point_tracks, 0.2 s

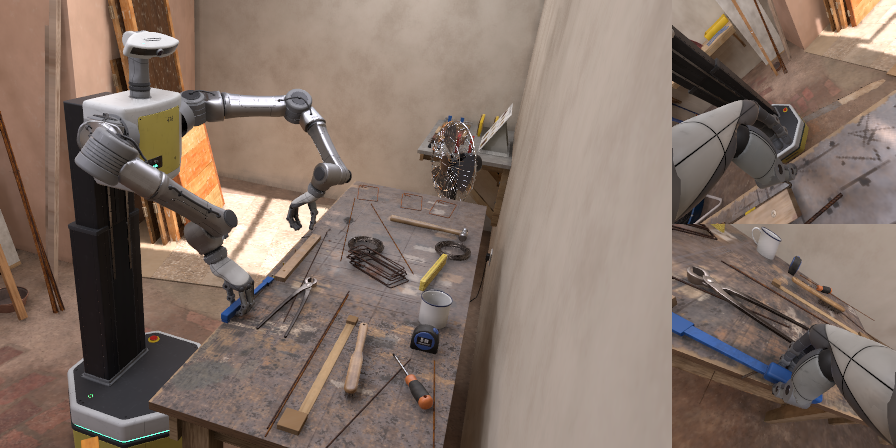R -270 225 1524, -10 87 48, 89 29 -36, 18, tips 16 33 134, 24 67 136, 6 68 136, -12 69 132. L -114 7 2025, 7 93 35, 94 6 -34, 31, tips 15 -27 134, 25 -74 136, 7 -75 135, -11 -75 131. Base. Camera 865, 9 -91 -41
0: (238.3, 267.9, 1.467)
1: (232.2, 301.7, 1.531)
2: (243.4, 306.4, 1.517)
3: (0.016, 0.033, 0.134)
4: (0.024, 0.067, 0.136)
5: (0.006, 0.068, 0.136)
6: (-0.012, 0.069, 0.132)
10: (301.0, 193.8, 1.983)
11: (310.4, 225.2, 2.017)
12: (297.6, 224.4, 2.034)
13: (0.015, -0.027, 0.134)
14: (0.025, -0.074, 0.136)
15: (0.007, -0.075, 0.135)
16: (-0.011, -0.075, 0.131)
base: (0.000, 0.000, 0.000)

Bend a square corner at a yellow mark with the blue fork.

0: (227.9, 265.6, 1.483)
1: (224.8, 299.5, 1.546)
2: (230.7, 302.9, 1.536)
3: (0.020, 0.067, 0.119)
4: (0.021, 0.042, 0.126)
5: (0.006, 0.053, 0.131)
6: (-0.012, 0.062, 0.129)
10: (301.0, 193.8, 1.983)
11: (310.4, 225.1, 2.017)
12: (297.6, 224.3, 2.034)
15: (0.007, -0.074, 0.135)
